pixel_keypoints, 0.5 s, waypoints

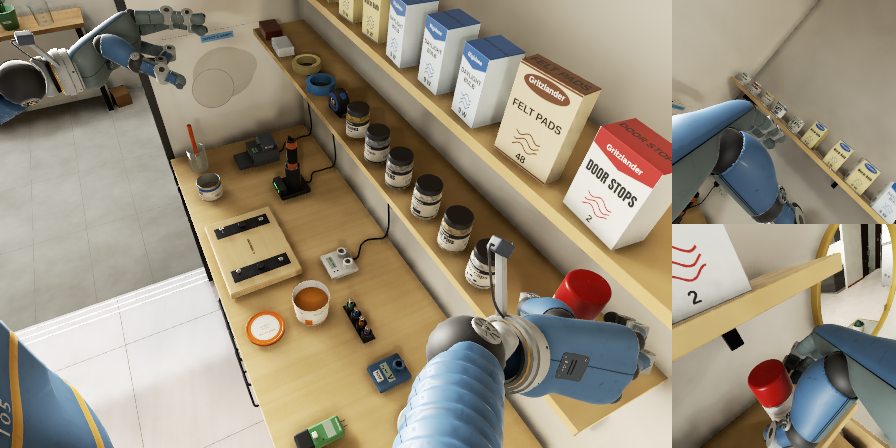R 364 143 703, 33 -6 94, 90 32 -29, 87, tips 27 18 198, 41 131 200, 11 131 200, -19 65 106. L -315 -363 951, 98 16 10, -8 86 -50, 148, tips 27 13 198, 42 -160 200, 11 -163 200, -18 -65 107. Camera 2079, 0 -68 -73

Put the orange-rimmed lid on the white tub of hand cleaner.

R743728432690660445769704440t500499500i500501500m500501500r500500500 L316248531361313551381232516t500489501i500508500m500510500r500500498
